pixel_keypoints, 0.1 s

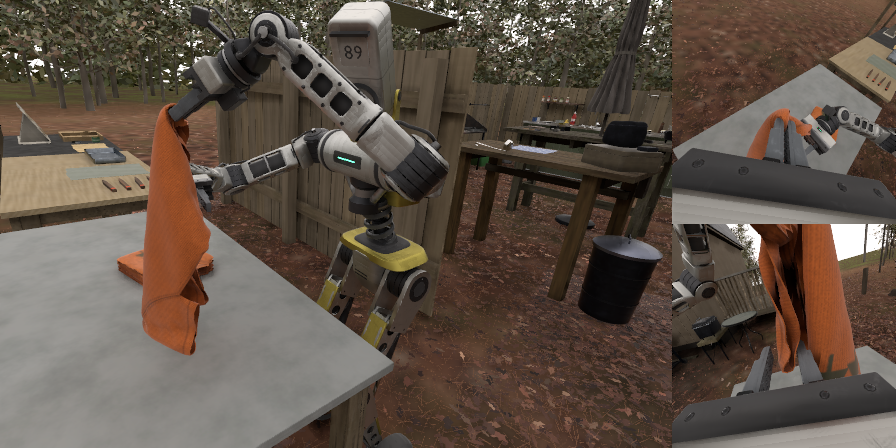R -281 -34 740, 54 43 -73, -84 17 -52, 32. L -264 -189 624, -83 43 35, 22 -33 92, 4. Base. Camera 1347, 6 -93 -35

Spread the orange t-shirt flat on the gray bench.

R346436497373463497347468496 L396271500350332503339333496
